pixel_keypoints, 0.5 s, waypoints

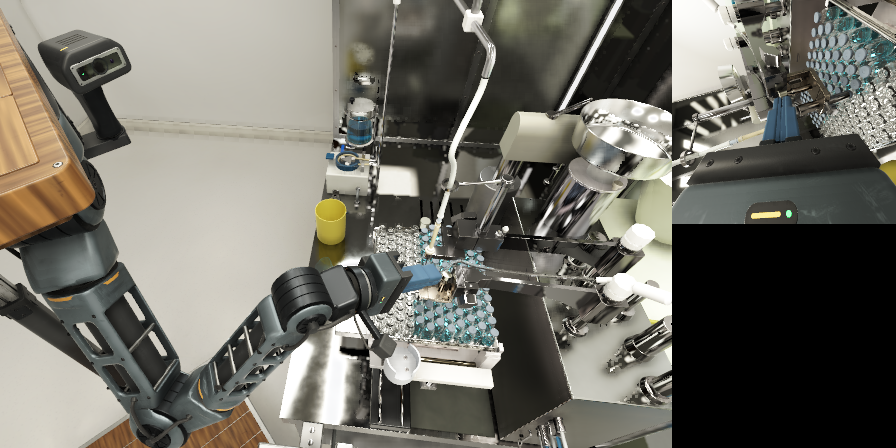R 152 83 581, 89 -8 46, -27 71 65, 0. Camera 1686, 0 -65 -76

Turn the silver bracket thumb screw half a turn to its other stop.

R526540558596556514587568521
